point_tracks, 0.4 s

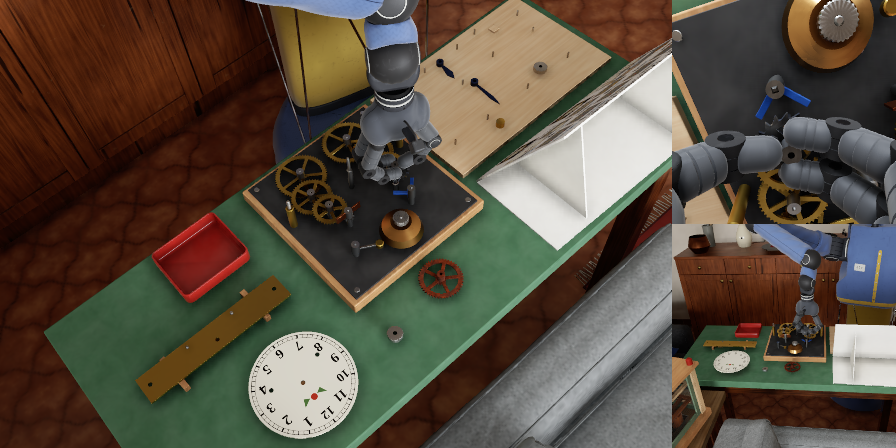R 105 -96 1256, 10 53 84, -93 34 -11, 0, tips 0 -13 158, 15 9 160, -15 8 160. Camera 1929, -10 -53 -84
0: (394.4, 121.2, 1.154)
1: (401.9, 164.6, 1.257)
2: (391.0, 168.5, 1.254)
3: (0.000, -0.013, 0.158)
4: (0.015, 0.009, 0.160)
5: (-0.015, 0.008, 0.160)

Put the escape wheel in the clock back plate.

0: (394.5, 123.0, 1.157)
1: (402.0, 166.1, 1.259)
2: (391.1, 170.0, 1.257)
3: (0.000, -0.011, 0.158)
4: (0.015, 0.007, 0.159)
5: (-0.015, 0.007, 0.159)
